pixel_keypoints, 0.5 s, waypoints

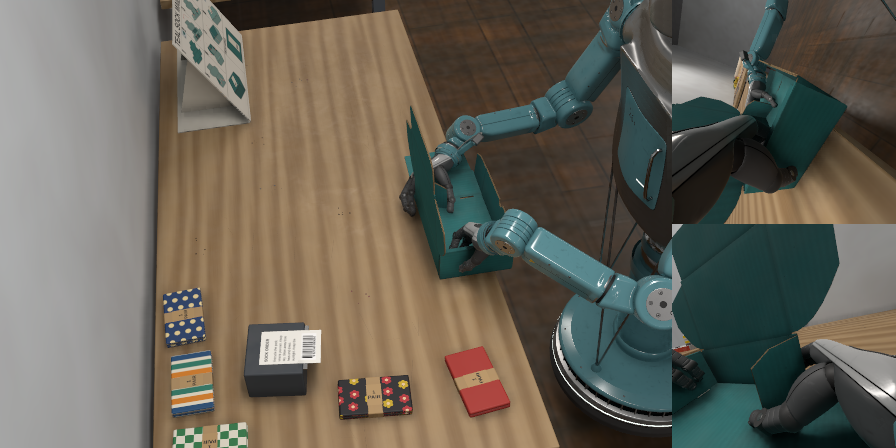R 214 -33 1890, 6 96 -28, -98 1 -19, 69, tips 27 5 124, 22 91 125, 4 87 125. L 261 84 1733, -34 70 63, 13 69 -71, 18, tips 16 -40 123, 21 -73 125, 4 -72 124. Base. Camera 2119, -7 -70 -71

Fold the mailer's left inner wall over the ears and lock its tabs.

R588406501610479502576480503t487500500i500498500m500500500 L650497500625561504623551497t504464481i500523494m500513497 B500500500
